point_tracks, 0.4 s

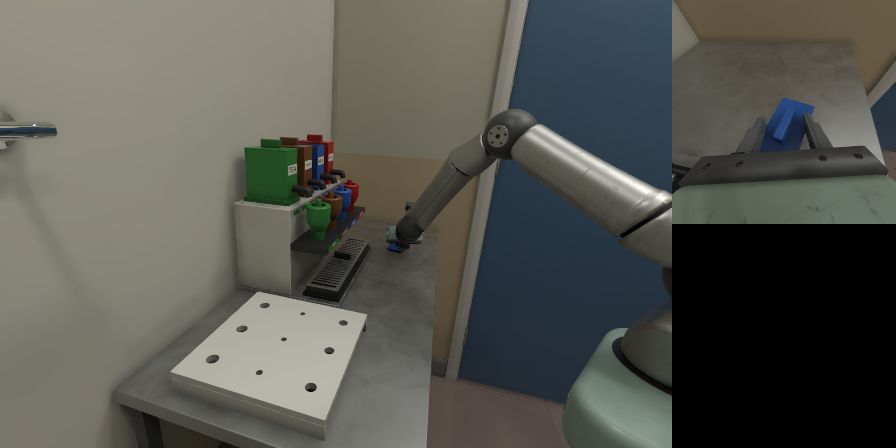R 228 61 1154, 4 24 97, 100 5 -5, 54. Base. Camera 437, 3 -95 -31
0: (404.5, 232.9, 1.037)
1: (388.3, 239.3, 1.156)
2: (409.1, 240.5, 1.152)
base: (0.000, 0.000, 0.000)

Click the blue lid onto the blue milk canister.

0: (404.5, 232.9, 1.037)
1: (395.9, 239.8, 1.154)
2: (401.5, 240.1, 1.153)
